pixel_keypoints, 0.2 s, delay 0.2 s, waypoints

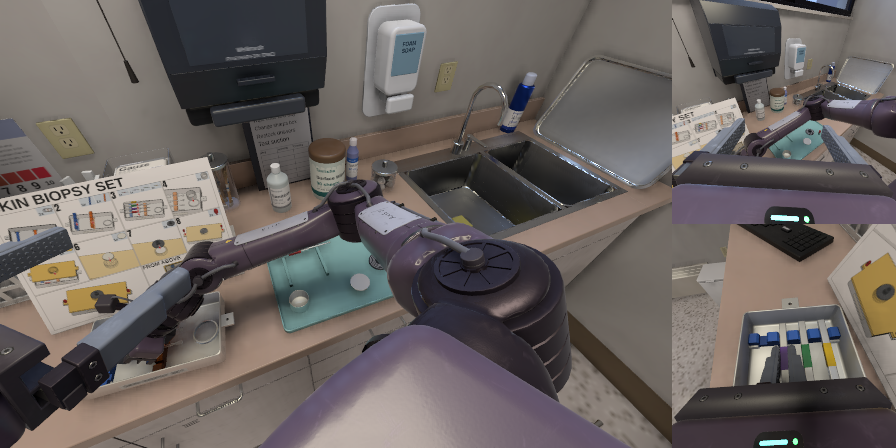R -424 261 577, -70 63 33, -29 -68 68, 10. L -179 32 226, 29 -44 85, 95 26 -19, 110. Base. Head -53 45. Camera 625, 0 -70 -71

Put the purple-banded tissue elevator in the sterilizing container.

R319645501288708493292676508 L085790503 B500500500
